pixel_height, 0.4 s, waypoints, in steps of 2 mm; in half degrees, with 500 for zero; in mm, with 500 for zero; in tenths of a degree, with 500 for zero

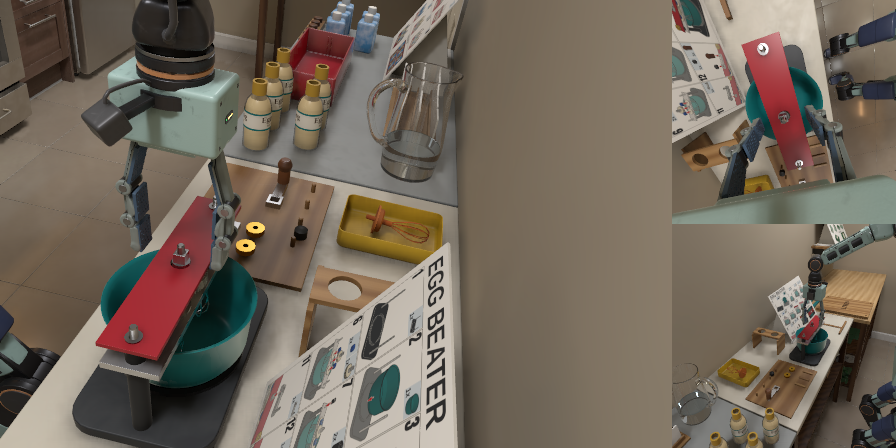R -107 374 447, 0 100 0, -98 0 19, 73. Base. Camera 1380, 9 59 80, 99 -15 0

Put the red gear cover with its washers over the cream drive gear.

R161237519500555500459 B499500500
